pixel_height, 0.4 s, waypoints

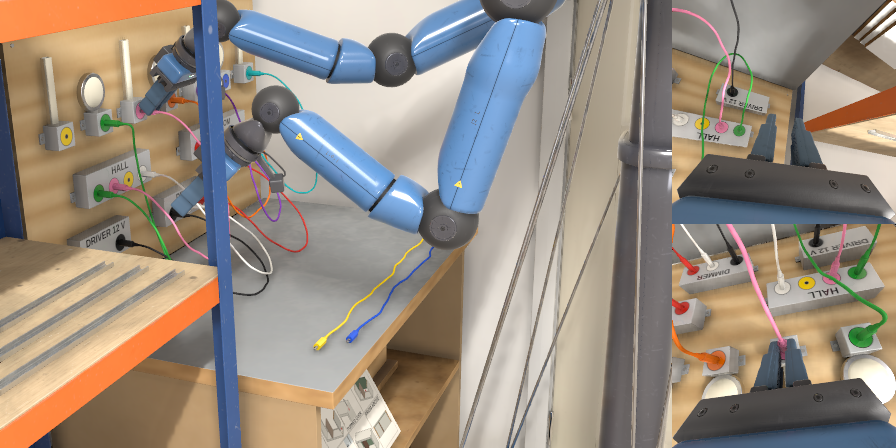R -353 348 1743, -64 72 27, -38 0 -92, 11. L -257 460 1485, -70 71 9, -13 0 -99, 24. Base. Camera 690, -1 32 95, 100 2 0

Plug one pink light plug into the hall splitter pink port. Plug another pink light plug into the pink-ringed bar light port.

R145104342501500501489 L183203228500500500500 B501500500
